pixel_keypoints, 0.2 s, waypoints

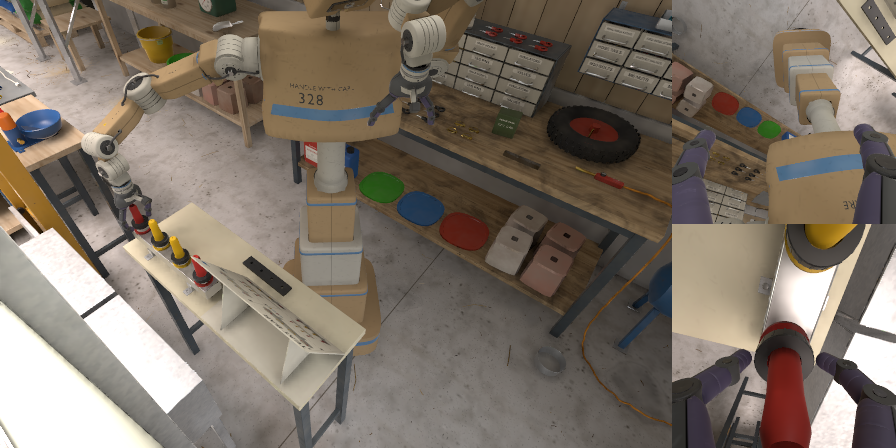R -666 -12 1351, -3 68 74, -45 65 -61, 60, tips 0 -39 145, 0 38 147. L 161 -253 975, -3 46 89, -100 3 -5, 126, tips 0 75 146, 0 -74 147. Base. Camera 1962, 2 -68 -73

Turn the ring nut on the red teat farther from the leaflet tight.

R292455500309479504300508495i500500500 L574288501535345500593344500 B500500500
